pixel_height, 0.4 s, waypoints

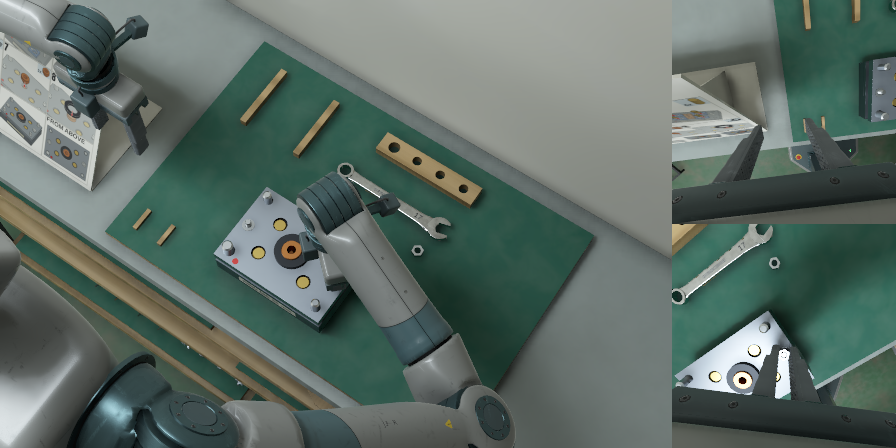R -41 1574 605, 0 100 0, 22 0 -98, 16. L -368 1484 809, -1 100 0, 82 1 -57, 68. Base. Camera 1658, -2 92 40, 100 3 0

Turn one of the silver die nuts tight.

R333275084500554500492 L119132174 B500500500
